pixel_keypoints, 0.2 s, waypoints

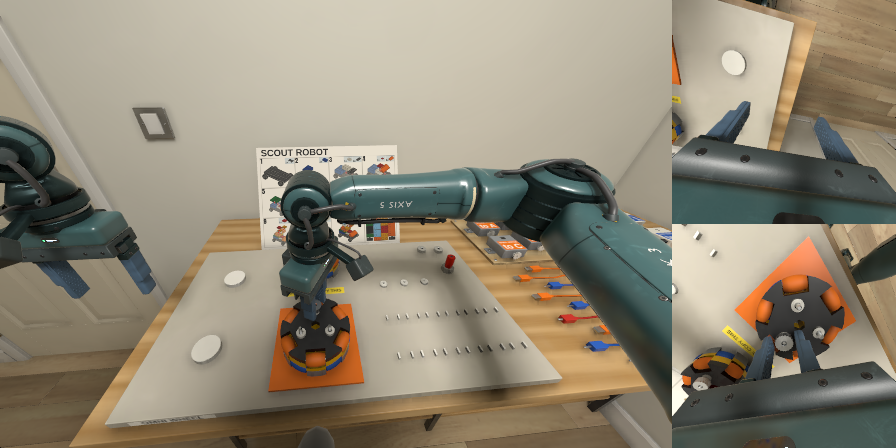R -37 144 403, 0 85 53, -37 49 -79, 30. L -347 97 348, 0 84 54, -100 4 -7, 90. Base. Head -4 32. Camera 425, 0 -85 -53

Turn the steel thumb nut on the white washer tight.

R475540500484607486472629515 L227493501 B500500500 E501501
